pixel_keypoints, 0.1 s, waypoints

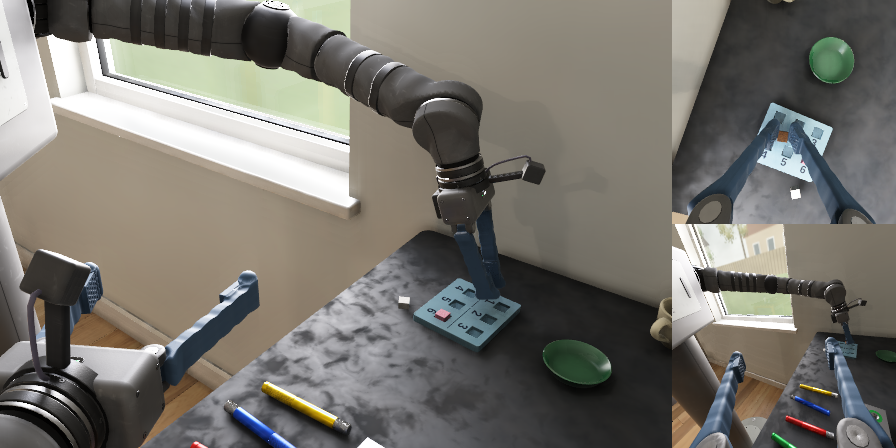R -141 54 507, 15 -37 92, 99 4 -15, 124. L 220 87 874, 30 90 31, -47 42 -77, 15. Camera 553, 0 -87 -49

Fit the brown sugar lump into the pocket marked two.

L636492486652617479662603472
